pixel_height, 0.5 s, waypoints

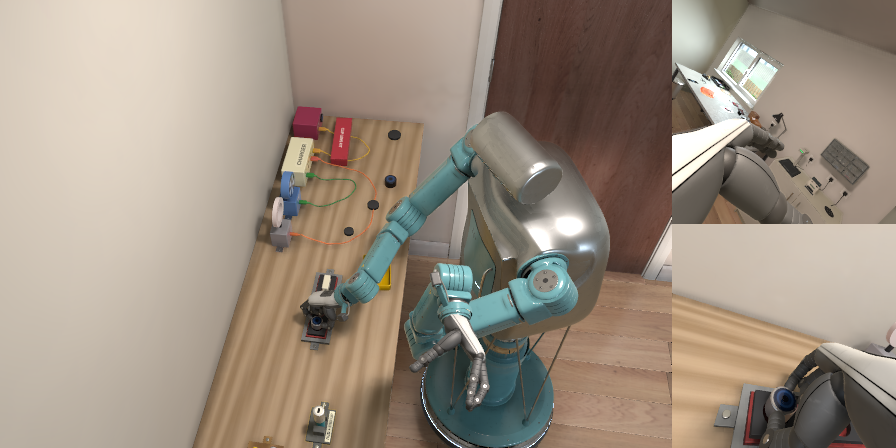R -127 1653 1021, -20 95 -24, -83 -3 56, 16, tips 17 24 107, 17 67 108, 6 44 64. L 145 1130 565, -61 15 -78, -78 4 62, 96, tips 15 12 123, 21 -106 124, 4 -106 125. Base. Camera 1691, -3 77 64, 100 4 0

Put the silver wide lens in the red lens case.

R316323035500500500485t500508497i501491497m500500500 L442383561 B500500500
